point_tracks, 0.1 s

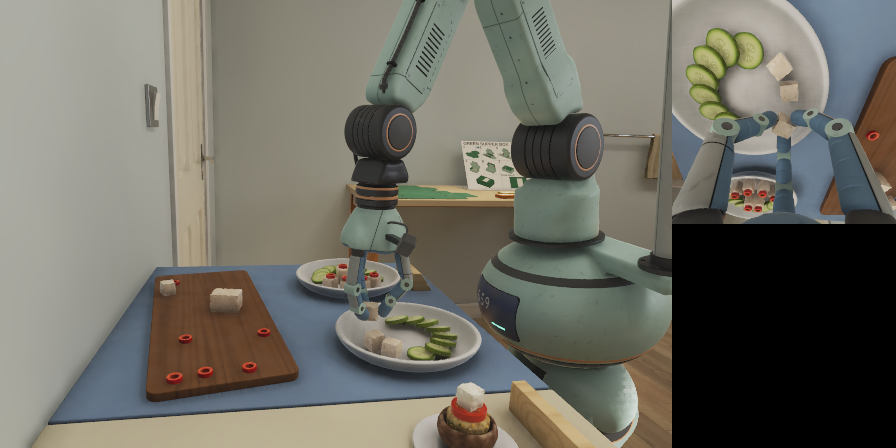R 50 121 681, -4 98 20, -99 -6 13, 20, tips 0 -18 146, 16 8 147, -16 9 146. Base. Camera 309, 3 -98 -20
0: (373.9, 225.3, 0.657)
1: (383.2, 306.7, 0.678)
2: (355.8, 304.3, 0.684)
3: (0.000, -0.018, 0.146)
4: (0.016, 0.008, 0.147)
5: (-0.016, 0.009, 0.146)
base: (0.000, 0.000, 0.000)

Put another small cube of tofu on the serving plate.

0: (371.4, 232.1, 0.659)
1: (375.8, 312.4, 0.682)
2: (358.5, 311.0, 0.685)
3: (0.000, -0.016, 0.145)
4: (0.012, 0.007, 0.146)
5: (-0.013, 0.007, 0.145)
